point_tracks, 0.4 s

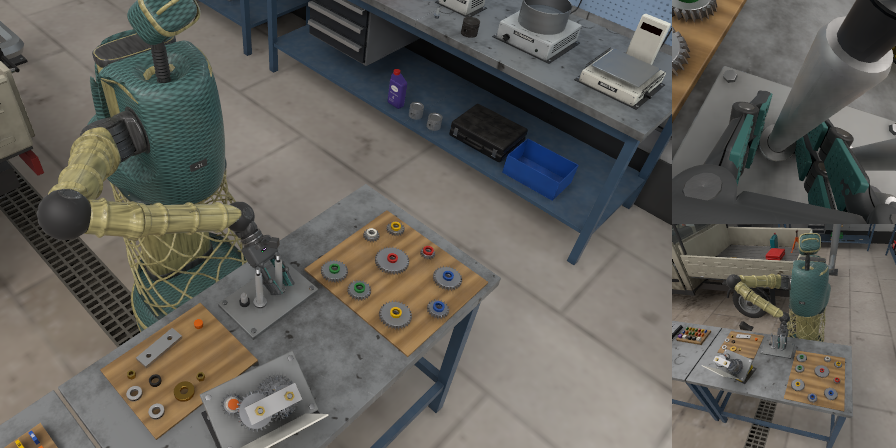R -162 176 1770, 49 85 20, -68 51 -52, 36. Base. Camera 1455, 5 -69 -72
0: (258.2, 248.8, 1.746)
1: (286.3, 278.2, 1.785)
2: (272.2, 289.1, 1.756)
base: (0.000, 0.000, 0.000)

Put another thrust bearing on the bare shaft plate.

0: (258.1, 248.9, 1.746)
1: (288.0, 277.0, 1.788)
2: (270.3, 290.6, 1.752)
